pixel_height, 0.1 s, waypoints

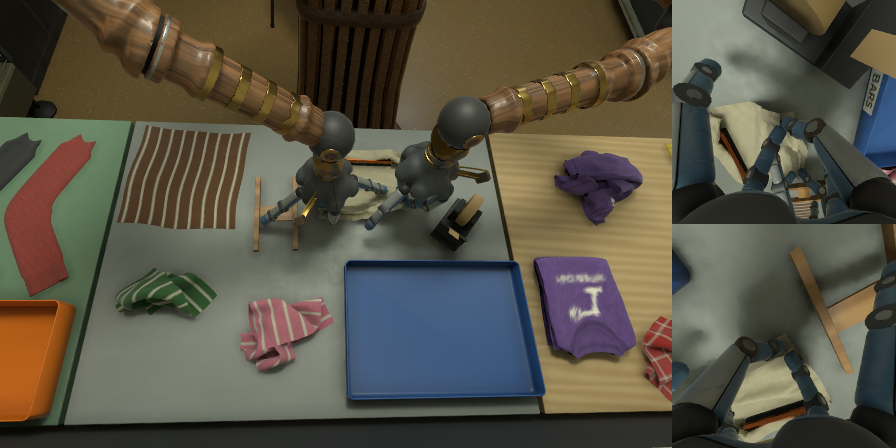R 28 782 357, 1 100 -1, -29 1 96, 7, tips 0 -12 178, 145 0 159, 0 14 178, -146 0 157. L 220 742 367, -7 100 0, 60 4 -80, 0, tips 0 9 180, 116 0 177, 0 -8 180, -115 0 177. Base. Camera 800, 6 93 37, 100 -7 0

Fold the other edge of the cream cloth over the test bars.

R324206016500500500496t500502500i502500499m500498500r501500500 L407198058501500498501t500472481i500500500m500536472r500500499 B500499500
